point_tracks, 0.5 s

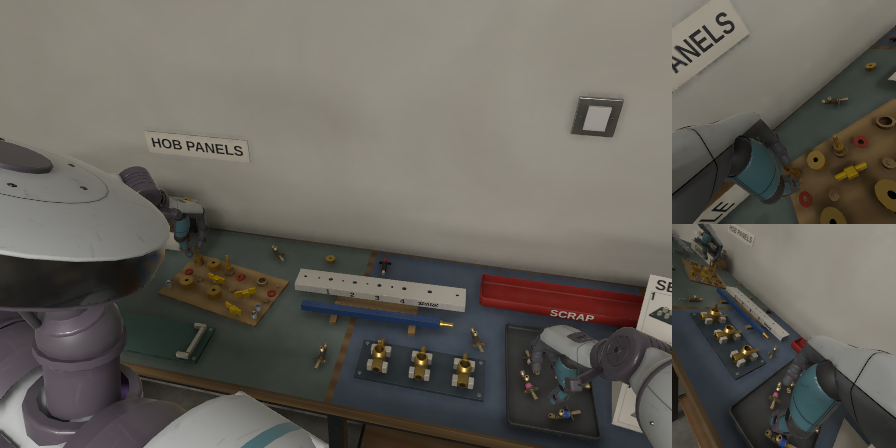R 398 294 1028, -5 75 66, -19 -66 73, 28, tips 21 24 153, 22 91 155, 9 54 93. L -380 58 1435, 0 84 54, -43 49 -76, 3, tips 29 -37 154, 30 -77 154, 8 -44 93. Base. Camera 954, -3 -81 -59
0: (566.1, 340.1, 0.949)
1: (551.0, 389.6, 1.010)
2: (539.0, 367.7, 1.045)
3: (0.021, 0.024, 0.153)
4: (0.022, 0.091, 0.155)
5: (0.009, 0.054, 0.093)
10: (184.3, 206.0, 1.370)
11: (188.4, 247.3, 1.426)
12: (193.9, 242.8, 1.444)
13: (0.029, -0.037, 0.154)
14: (0.030, -0.077, 0.154)
15: (0.008, -0.044, 0.093)
base: (0.000, 0.000, 0.000)

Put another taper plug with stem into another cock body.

0: (566.3, 340.1, 0.948)
1: (551.0, 389.5, 1.010)
2: (539.2, 367.8, 1.045)
3: (0.021, 0.025, 0.153)
5: (0.009, 0.055, 0.093)
10: (184.5, 205.1, 1.373)
11: (188.5, 246.5, 1.429)
12: (194.0, 242.0, 1.446)
15: (0.008, -0.044, 0.092)
